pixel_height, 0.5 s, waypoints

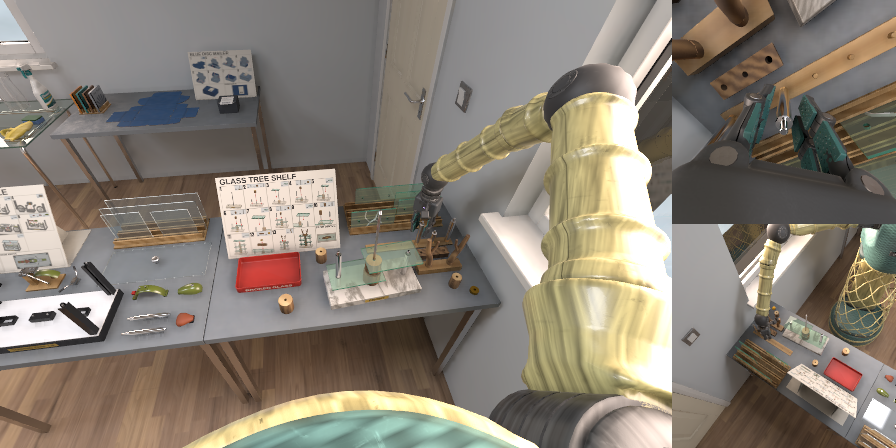R 314 806 792, 0 100 0, -79 0 61, 34. Base. Head -23 45. Camera 894, 0 71 71, 100 0 0

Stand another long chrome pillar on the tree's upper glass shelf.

R420227087500500500466 B500500500 E501500
